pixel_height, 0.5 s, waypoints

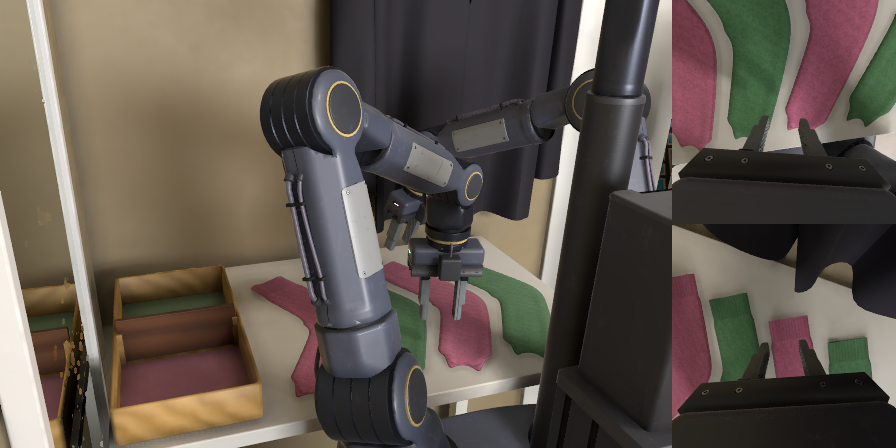R 132 494 1131, -23 94 24, 74 1 67, 42. L 173 504 865, -1 100 0, 100 1 3, 42. Base. Camera 580, 0 38 93, 100 -1 0

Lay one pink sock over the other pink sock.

R399243072504494503500 L467312071499524499500 B500500500
